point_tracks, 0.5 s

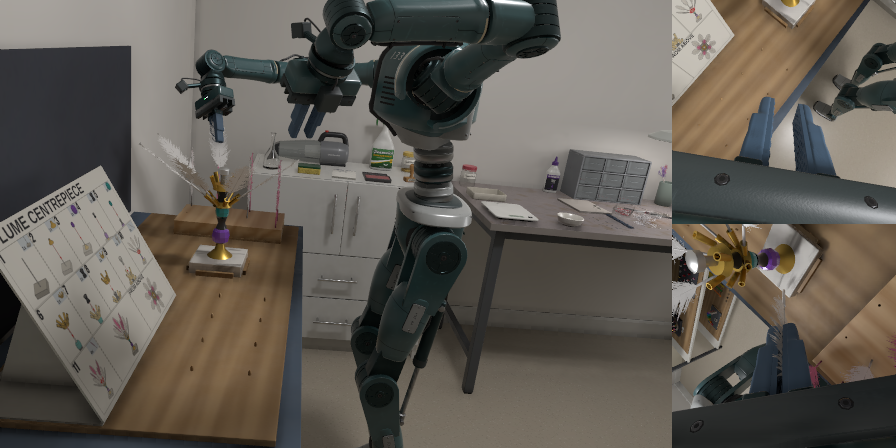R -299 -216 1457, 14 96 -23, -71 26 66, 1. L -56 -157 951, -35 61 71, 88 -6 48, 18. Base. Camera 548, 11 -95 -30
0: (212.6, 94.4, 1.484)
1: (219.3, 136.1, 1.450)
2: (214.6, 139.1, 1.464)
10: (325.5, 70.3, 0.866)
11: (311.3, 128.4, 0.960)
12: (290.5, 127.9, 0.942)
base: (0.000, 0.000, 0.000)

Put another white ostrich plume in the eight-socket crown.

0: (203.5, 102.2, 1.490)
1: (210.6, 135.6, 1.426)
2: (209.2, 140.8, 1.442)
10: (325.5, 70.3, 0.866)
11: (311.4, 128.4, 0.960)
12: (290.6, 127.9, 0.942)
